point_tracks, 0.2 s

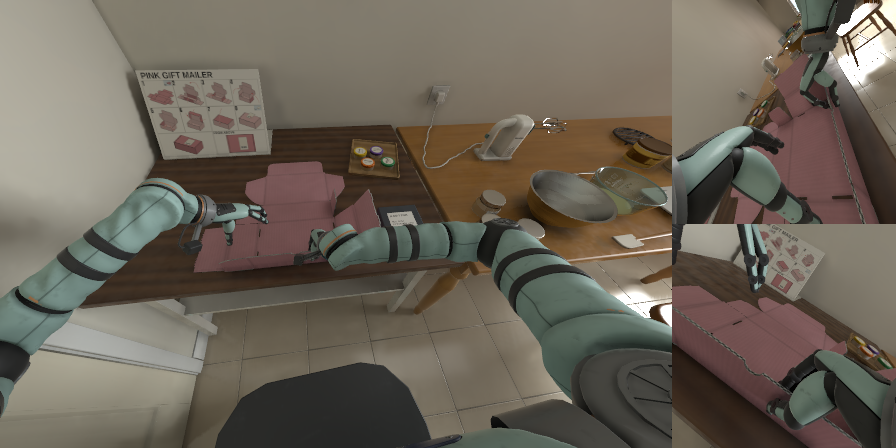R -65 81 610, -30 63 71, -14 -77 63, 0, tips 13 27 103, 17 35 101, 4 37 102. L -222 17 563, 2 55 84, -76 55 -34, 81, tips 13 11 103, 18 -89 104, 3 -90 105. Base. Head -11 43. Camera 580, 3 -61 -79
0: (322.8, 224.9, 0.525)
1: (311.5, 255.7, 0.604)
2: (310.9, 249.5, 0.617)
3: (0.013, 0.027, 0.103)
4: (0.017, 0.035, 0.101)
5: (0.004, 0.037, 0.102)
10: (226.6, 199.4, 0.462)
11: (228.3, 241.3, 0.545)
12: (264.2, 218.8, 0.580)
13: (0.013, 0.011, 0.103)
14: (0.018, -0.089, 0.104)
15: (0.003, -0.090, 0.105)
base: (0.000, 0.000, 0.000)
head: (-0.191, 0.757)

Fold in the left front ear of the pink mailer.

0: (322.9, 227.7, 0.535)
1: (312.0, 257.8, 0.614)
2: (311.5, 251.6, 0.626)
3: (0.018, 0.062, 0.084)
4: (0.015, 0.020, 0.091)
5: (0.005, 0.029, 0.097)
10: (217.2, 205.4, 0.452)
11: (225.5, 247.0, 0.539)
12: (258.4, 219.7, 0.572)
13: (0.013, 0.010, 0.103)
14: (0.018, -0.089, 0.105)
head: (-0.189, 0.757)
